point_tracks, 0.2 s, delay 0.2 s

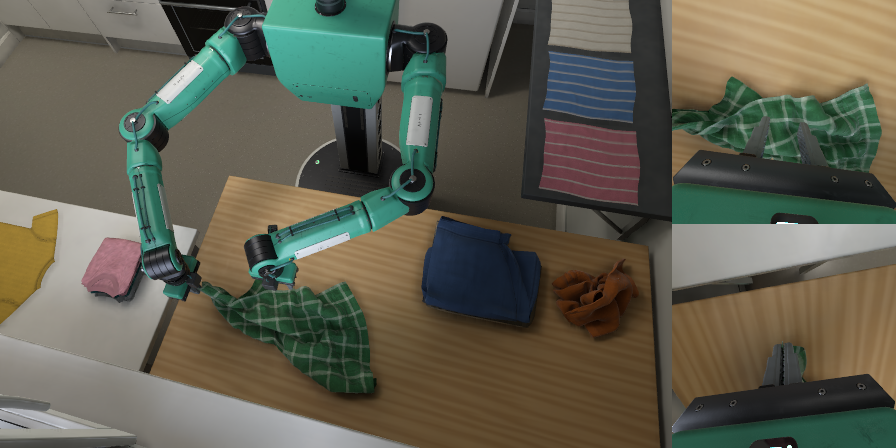R -395 183 1208, 9 44 89, 23 -88 41, 2. L -145 159 1152, 10 44 89, 97 15 -18, 38. Base. Camera 1984, -9 -43 -90
0: (177.3, 273.5, 1.101)
1: (193.7, 291.4, 1.204)
2: (196.6, 283.9, 1.213)
10: (270.5, 266.6, 1.044)
11: (291.4, 283.9, 1.146)
12: (270.8, 280.2, 1.157)
base: (0.000, 0.000, 0.000)

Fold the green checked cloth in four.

0: (177.1, 273.5, 1.101)
1: (193.7, 291.0, 1.204)
2: (196.2, 284.3, 1.212)
10: (249.3, 263.2, 1.088)
11: (271.6, 277.5, 1.193)
12: (251.1, 279.3, 1.197)
